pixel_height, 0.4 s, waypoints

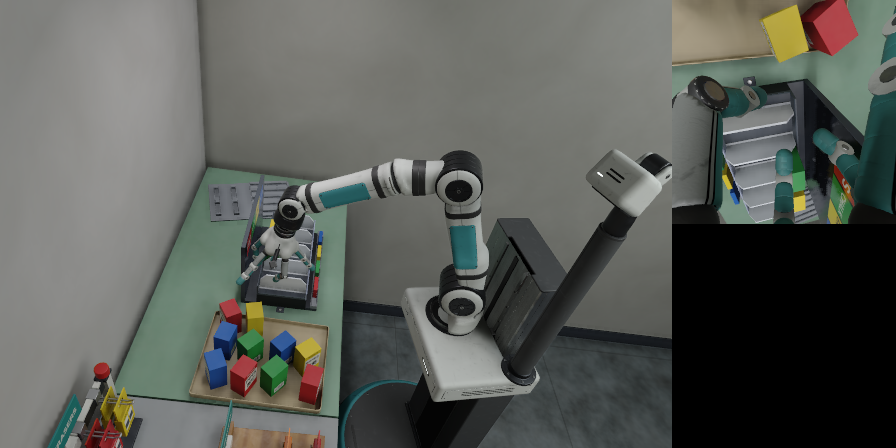R -52 1014 958, -19 98 2, -47 -10 88, 58, tips 0 -37 147, 110 -36 132, 22 30 147, -22 30 147, -113 -37 129. Base. Camera 1228, 9 65 75, 99 -13 0

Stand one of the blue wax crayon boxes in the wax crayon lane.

R256293191488570493501t500500500i504499496m500500500r500500500l500500500 B500500500
